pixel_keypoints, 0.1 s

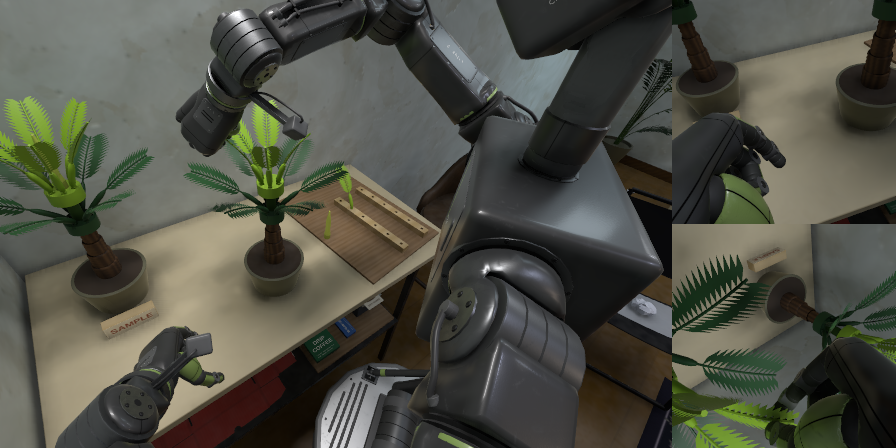R -200 -152 576, -16 -16 97, -71 70 0, 0, tips 14 38 124, 16 55 126, 6 45 63, -10 43 56, -22 42 51. L -214 222 535, 31 46 83, 63 56 -54, 40, tips 15 -9 124, 15 -85 125, 7 -43 74, -10 -40 66, -21 -39 59. Base. Camera 745, 9 -75 -66

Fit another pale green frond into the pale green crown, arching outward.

R373358500395361500381381500t501488500i498512499m500498505r500497505l500498504 L314683500379722497363676502t500501500i500500500m500500500r500500500l500500500 B500500500
